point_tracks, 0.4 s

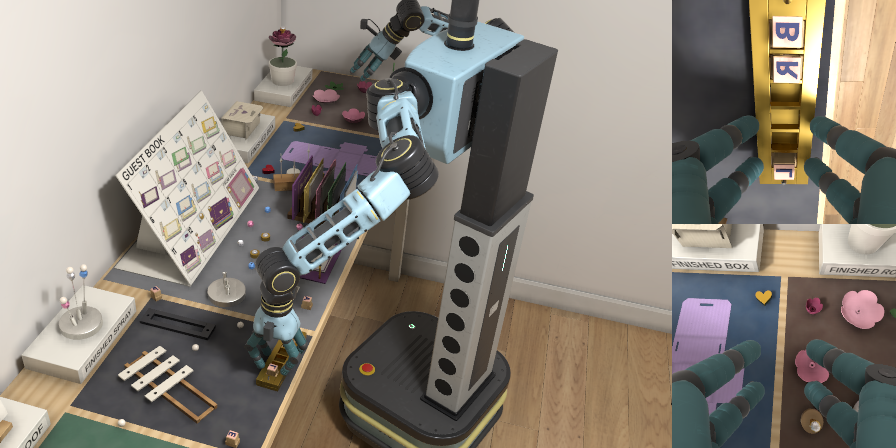R 72 -446 2209, -59 56 57, 23 -57 79, 33, tips 19 -24 131, 19 24 131, -19 24 131, -19 -24 131. L -118 268 1509, -5 83 56, 95 22 -24, 37, tips 19 27 131, 19 -26 131, -19 -24 131, -19 24 131. Base. Camera 1147, 4 -80 -59
0: (386.0, 39.4, 2.141)
1: (357.9, 72.3, 2.189)
2: (361.6, 64.9, 2.230)
3: (0.019, -0.024, 0.131)
4: (0.019, 0.024, 0.131)
5: (-0.019, 0.024, 0.131)
6: (-0.019, -0.024, 0.131)
10: (275.9, 312.3, 1.442)
11: (288.7, 362.5, 1.502)
12: (262.0, 354.9, 1.516)
13: (0.019, 0.027, 0.131)
14: (0.019, -0.026, 0.131)
15: (-0.019, -0.024, 0.131)
16: (-0.019, 0.024, 0.131)
base: (0.000, 0.000, 0.000)

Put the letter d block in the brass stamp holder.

0: (386.1, 39.4, 2.141)
1: (358.0, 72.3, 2.189)
2: (361.7, 64.9, 2.230)
3: (0.019, -0.025, 0.131)
10: (274.2, 280.7, 1.448)
11: (285.4, 332.2, 1.507)
12: (262.4, 322.8, 1.526)
13: (0.019, 0.025, 0.131)
14: (0.019, -0.025, 0.131)
